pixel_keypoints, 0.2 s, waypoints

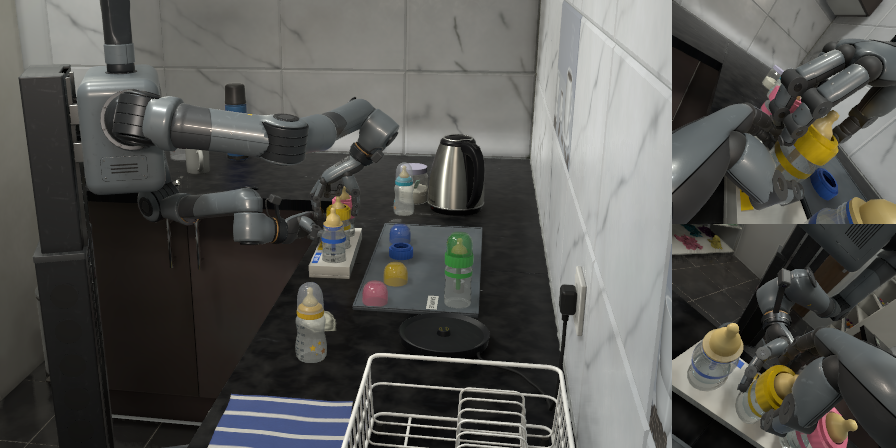R 2 -32 2009, 2 95 32, -100 -1 8, 66, tips 17 5 124, 27 88 125, 6 88 125, -13 40 67. L 4 19 2028, 96 28 -6, -16 32 -93, 48, tips 16 -12 123, 26 -76 124, 6 -77 124, -14 -43 57. Base. Camera 727, -1 -95 -32

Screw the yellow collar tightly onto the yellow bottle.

R499406500516479500484478500t499505500i500495500m500496500r500500500 L454489500499516504503505497t504456486i498522494m500521493r500501500 B500500500
